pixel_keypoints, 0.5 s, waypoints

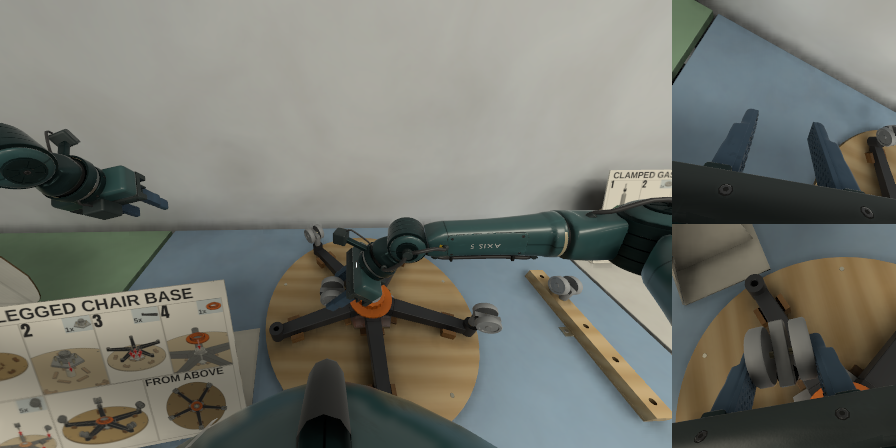R -6 152 489, -60 60 53, 3 -65 76, 47. L -396 -35 471, -2 22 98, 96 -26 8, 48. Base. Camera 581, 0 -77 -64

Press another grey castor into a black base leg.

R462576503434649472432612456 L251441500329468500295480500 B500500500
